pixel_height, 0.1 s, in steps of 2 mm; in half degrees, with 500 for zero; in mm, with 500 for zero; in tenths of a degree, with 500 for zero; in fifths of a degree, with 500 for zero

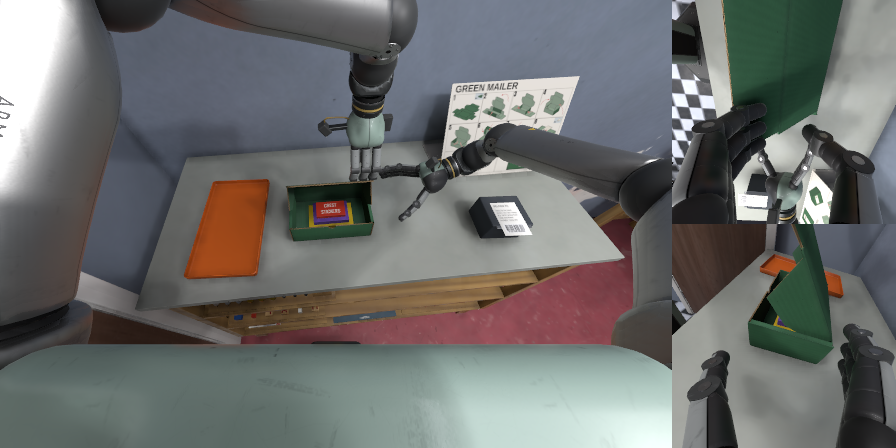R 168 532 448, -87 46 -18, -32 -27 91, 126, tips 0 -75 145, 23 74 147, 0 74 147, -23 74 147. L 58 407 429, -1 100 1, -10 -1 99, 41, tips 0 30 145, 23 -29 147, 0 -28 147, -23 -29 147. Base. Head 0 57. Camera 1464, 0 84 54, 100 0 0

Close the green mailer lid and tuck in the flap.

R386192461479508518500t500499500i500500500m500500500r500500500 L359166529500500500501t500500500i500499500m500500500r500500500 B500500500
